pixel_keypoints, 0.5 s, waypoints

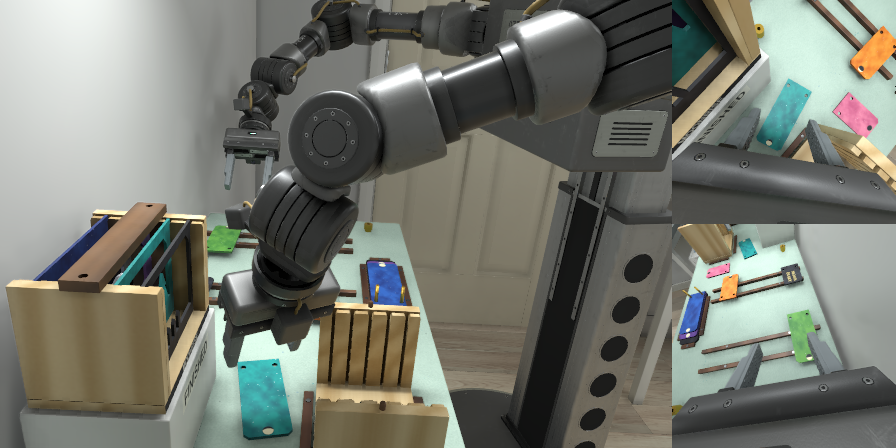R -177 -80 1068, -5 88 -47, -100 -6 -2, 63. L -82 138 608, -26 69 68, 87 -13 47, 64. Camera 441, 6 -93 -37

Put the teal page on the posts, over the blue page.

R418367500 L435679523464753511392763546
